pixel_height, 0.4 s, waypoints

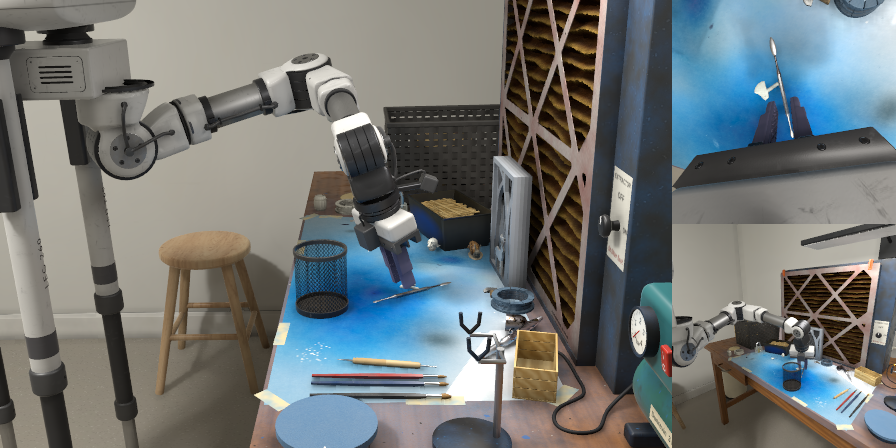R 92 441 1065, 28 95 15, 48 -1 -88, 19. Camera 475, -1 31 95, 100 3 0

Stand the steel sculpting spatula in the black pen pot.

R401290010500500501500
